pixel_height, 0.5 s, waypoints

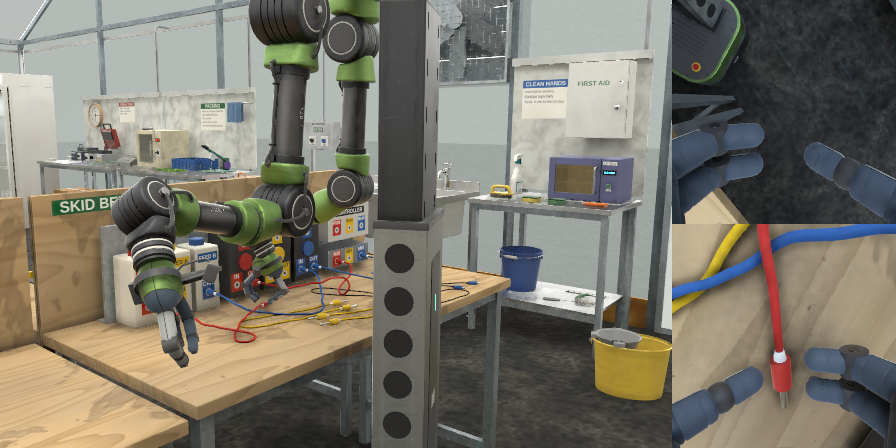R -216 526 1819, -15 99 4, -97 -16 20, 28, tips 0 -23 130, 12 22 131, -12 22 131. L -219 343 885, 26 97 4, 14 0 -99, 27, tips 0 23 130, 12 -22 131, -12 -21 131. Base. Camera 546, 0 16 99, 100 0 0

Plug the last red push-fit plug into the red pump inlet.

R262308000500500500501t500500500i500500500m500500500 L185359203500500500501t500500500i500500500m500500500 B500500500
